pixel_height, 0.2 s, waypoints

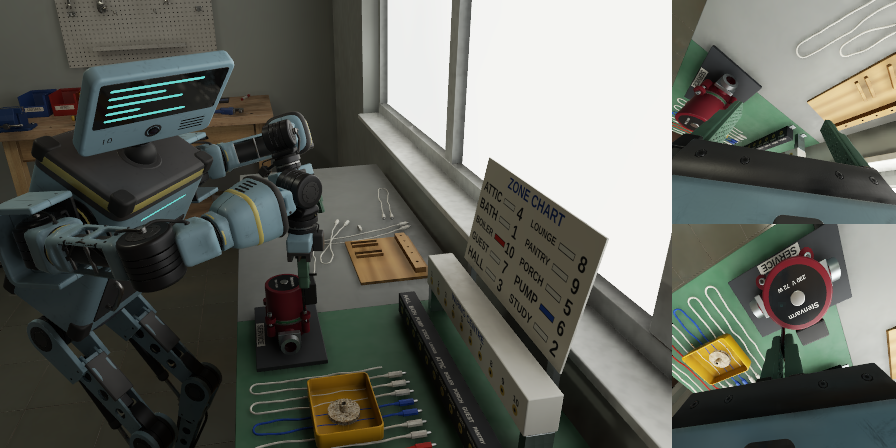R -88 575 1021, 0 100 0, 7 0 100, 4. L -103 538 1296, 24 94 -25, 71 0 70, 110. Base. Camera 737, -1 40 92, 100 4 0

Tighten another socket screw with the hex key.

R303281161500558500496 L302214199 B500500500
